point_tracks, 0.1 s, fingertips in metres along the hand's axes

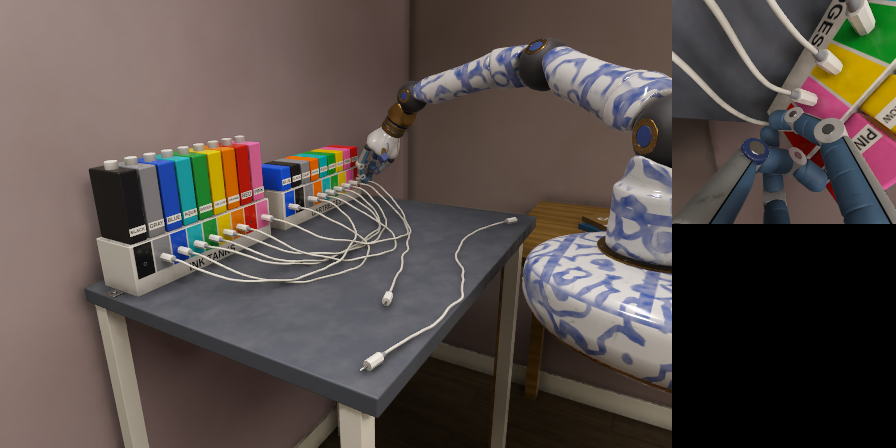R 74 -127 1321, -44 71 56, -71 -65 27, 23, tips 0 28 102, 10 -13 141, -6 -13 140. Base. Camera 352, -4 -95 -31
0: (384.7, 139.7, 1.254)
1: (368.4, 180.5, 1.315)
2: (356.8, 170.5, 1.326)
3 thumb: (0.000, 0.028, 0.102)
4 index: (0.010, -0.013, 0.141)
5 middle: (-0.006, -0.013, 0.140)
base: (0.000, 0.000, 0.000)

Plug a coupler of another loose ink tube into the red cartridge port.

0: (383.0, 142.1, 1.256)
1: (364.3, 180.6, 1.320)
2: (356.8, 173.9, 1.327)
4 index: (0.002, 0.000, 0.143)
5 middle: (-0.004, 0.004, 0.146)
